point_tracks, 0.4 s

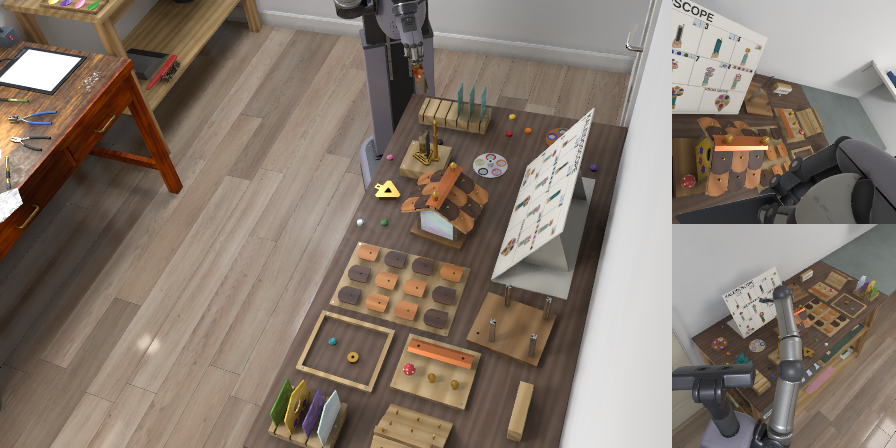R 206 -422 1770, 13 62 77, 11 76 -64, 0, tips 12 34 104, 20 45 105, 5 46 105, -9 36 47. Base. Camera 1527, -13 -63 -77
0: (413.1, 18.8, 1.678)
1: (414.6, 56.2, 1.777)
2: (416.0, 61.0, 1.764)
3: (0.012, 0.034, 0.104)
4: (0.020, 0.045, 0.105)
5: (0.005, 0.046, 0.105)
6: (-0.009, 0.036, 0.047)
base: (0.000, 0.000, 0.000)

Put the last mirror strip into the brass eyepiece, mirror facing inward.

0: (414.2, 18.0, 1.678)
1: (415.5, 55.5, 1.777)
2: (417.0, 60.3, 1.764)
3: (0.014, 0.045, 0.100)
4: (0.018, 0.037, 0.102)
5: (0.004, 0.041, 0.102)
6: (-0.009, 0.037, 0.047)
base: (0.003, -0.017, 0.031)
